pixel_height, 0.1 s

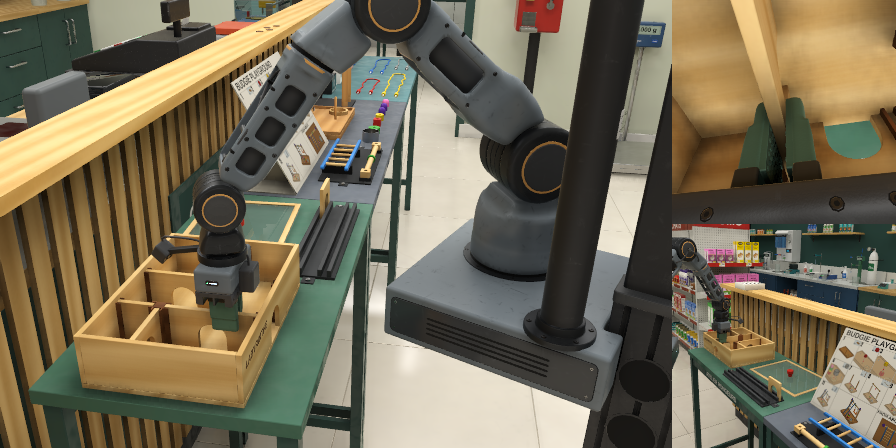R -154 532 834, 0 100 0, 17 0 98, 8. Base. Camera 600, 0 41 91, 100 -1 0

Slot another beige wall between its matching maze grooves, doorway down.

R226318067500500500510 B500500500
